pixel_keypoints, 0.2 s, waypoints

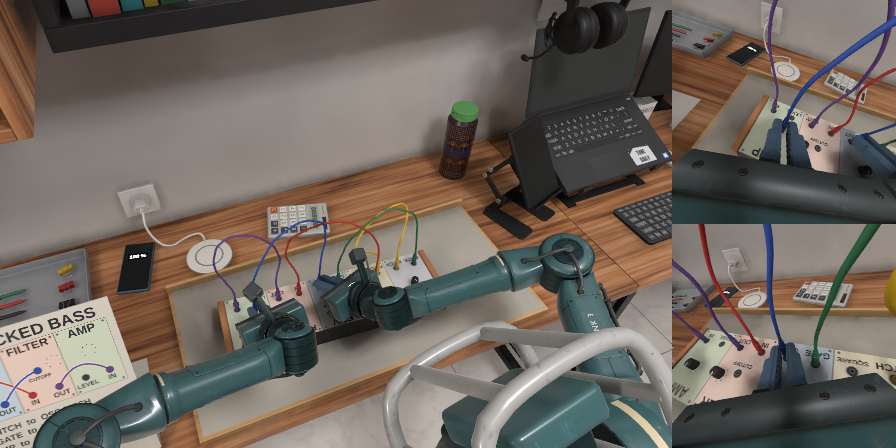R -27 122 1035, -60 -12 79, 73 -49 48, 8. L -147 163 931, -42 -10 90, 86 -35 36, 8. Base. Camera 919, 0 -70 -71

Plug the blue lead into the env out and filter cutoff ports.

R522609507482595509490587505 L441657500426625499416632502 B500500500
